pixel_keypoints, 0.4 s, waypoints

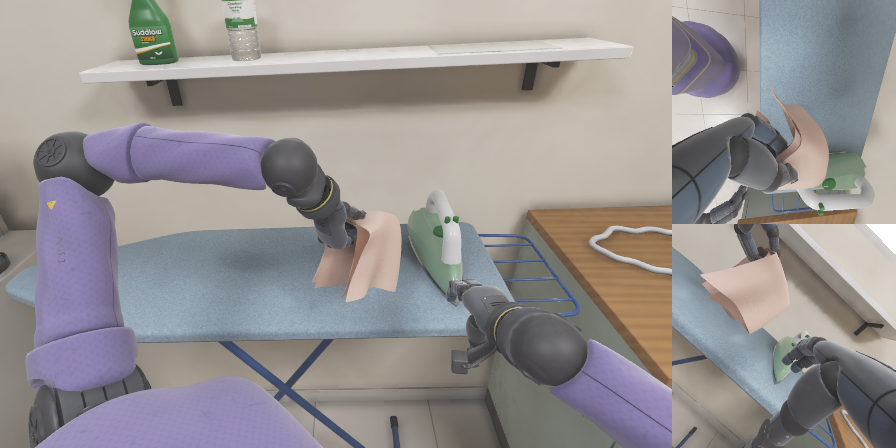R 199 156 602, 2 60 80, -6 -80 60, 83, tips 17 -11 104, 26 92 106, 7 92 106. L 36 -6 655, 70 -12 71, 17 -93 -32, 0, tips 17 -32 107, 26 -48 108, 7 -48 108. Camera 1420, -5 -86 -51

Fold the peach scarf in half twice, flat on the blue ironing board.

R650596499t500500500i500500500m500500500 L467506502520486503519499501t505461478i500528481m500518490
